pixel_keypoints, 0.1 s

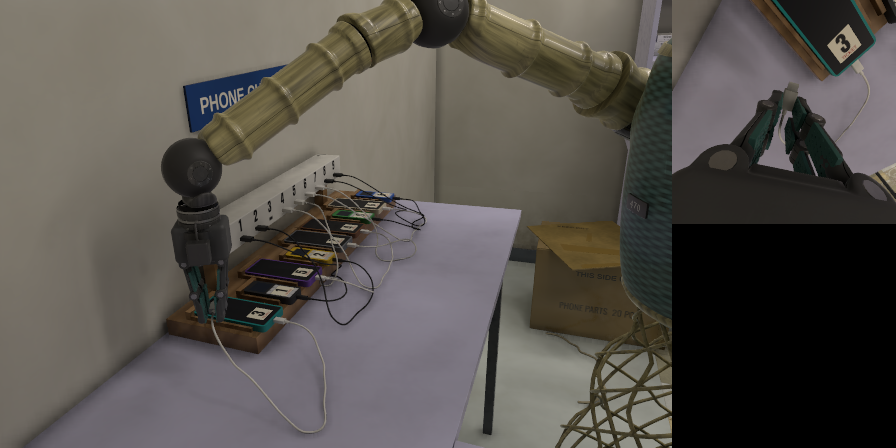R -201 133 863, 4 93 36, 100 -7 5, 15. Base. Camera 1356, -5 -93 -36

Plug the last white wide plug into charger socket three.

R379471525383574522395572525 B500500500
